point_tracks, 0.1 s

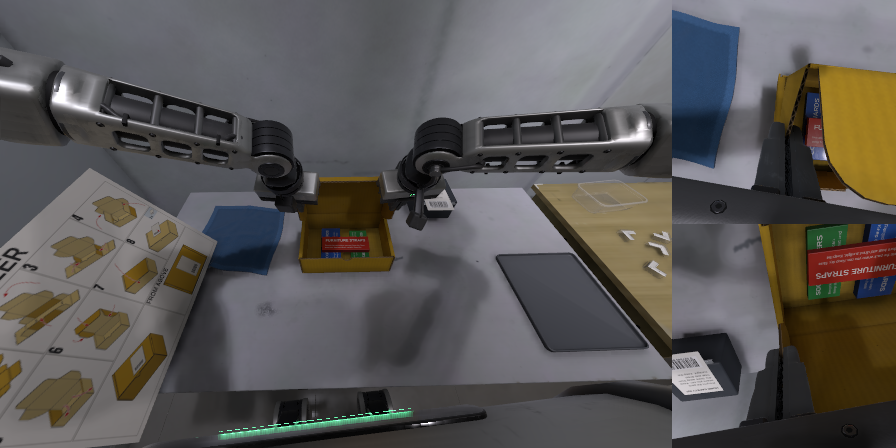R 135 -44 513, -3 30 95, -99 10 -7, 2. L -86 -40 512, 2 30 95, 100 8 -5, 2. Base. Head -5 50. Camera 545, 0 -64 -77
0: (413.1, 177.9, 0.399)
1: (398.7, 203.4, 0.514)
2: (389.4, 204.3, 0.513)
10: (284.9, 179.9, 0.398)
11: (302.0, 205.8, 0.511)
12: (292.5, 205.0, 0.512)
base: (0.000, 0.000, 0.000)
head: (-0.092, 0.880)

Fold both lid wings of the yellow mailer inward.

0: (408.6, 200.3, 0.398)
1: (396.1, 214.3, 0.516)
2: (387.3, 214.4, 0.516)
10: (290.6, 201.2, 0.396)
11: (304.7, 215.2, 0.515)
12: (296.0, 215.3, 0.514)
head: (-0.091, 0.878)
